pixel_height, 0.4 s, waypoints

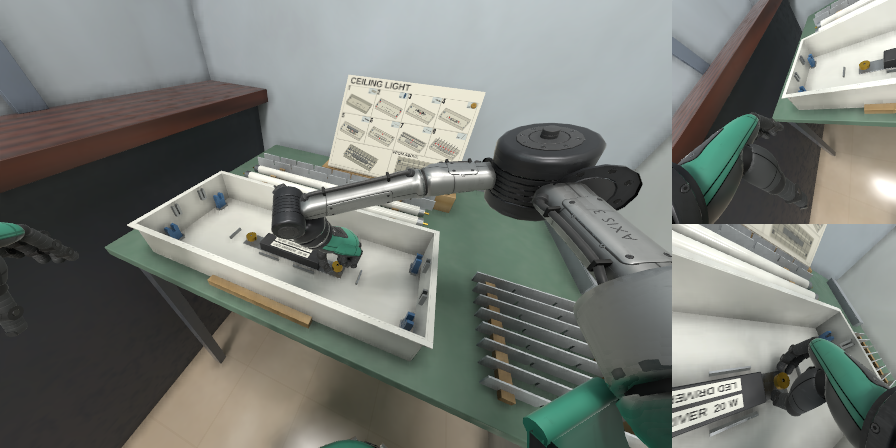R 25 409 333, 0 100 0, 88 0 48, 31, tips 15 24 124, 24 69 125, 6 71 125, -10 41 60, -22 41 54. L -393 293 180, 0 100 0, 32 0 -95, 96, tips 15 12 123, 21 -106 124, 4 -106 125, -13 -107 122, -28 -104 102. Base. Head -19 31. Camera 435, 4 65 76, 100 -6 0

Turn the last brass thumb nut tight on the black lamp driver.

R337263026500433500501t500500500m500499500r500499506l501498504 L042285141 B500500500
